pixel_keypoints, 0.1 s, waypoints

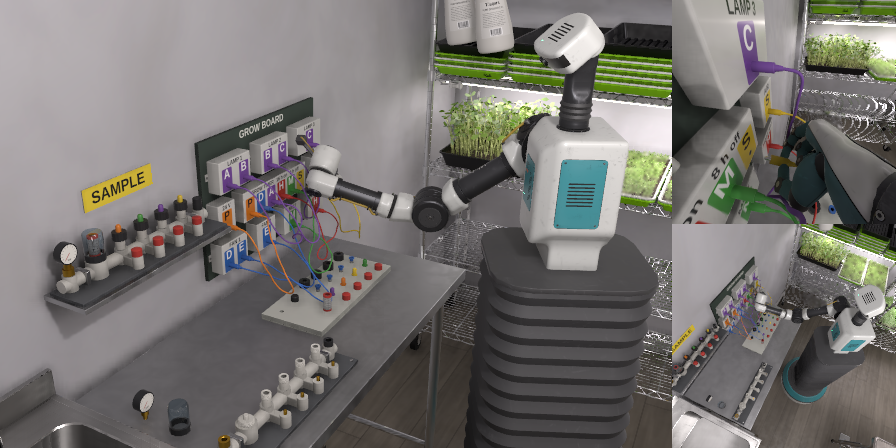R -62 -92 2104, -45 62 64, 60 -32 73, 1, tips 16 35 107, 21 56 108, 7 46 62, -10 44 55, -22 42 50. Base. Camera 975, 0 -92 -40

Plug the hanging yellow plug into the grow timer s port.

R495412502475454501479451501t503512493i500488493m500500500r500500500l501500501 B500500500
